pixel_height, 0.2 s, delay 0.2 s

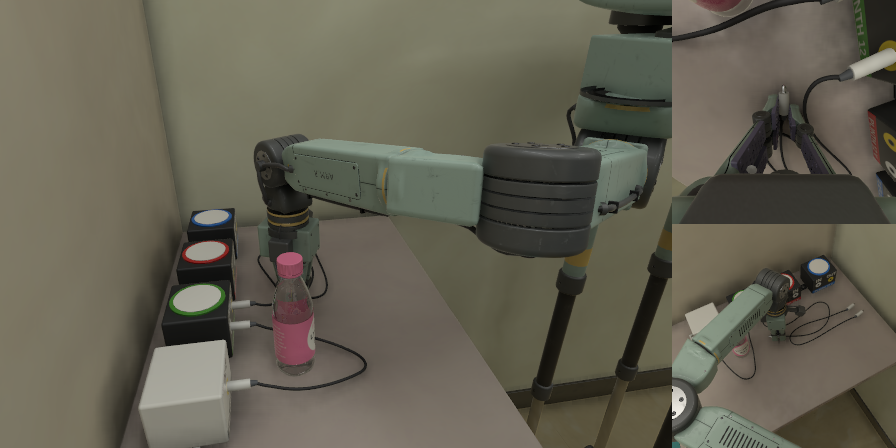R -75 445 629, 0 100 0, -96 0 27, 11. Base. Camera 464, 0 43 90, 100 1 0

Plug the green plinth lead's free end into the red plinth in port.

R291291035500504500489 B500500500
